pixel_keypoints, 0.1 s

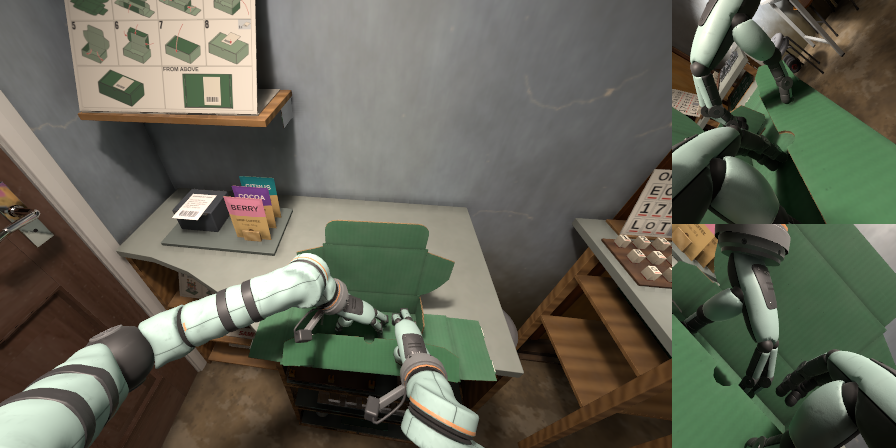R 120 221 533, 3 40 92, 3 -92 40, 45, tips 16 11 105, 17 68 105, 4 68 105. L 49 221 585, 4 66 75, -100 -2 6, 75, tips 13 4 105, 18 -83 105, 4 -84 105. Base. Head 8 34. Camera 1368, -2 -75 -66

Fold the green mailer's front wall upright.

R575669468562692481561647471t503513498i500499500 L523622516503658511539659514t514493501i500499500m500500500 B500500500
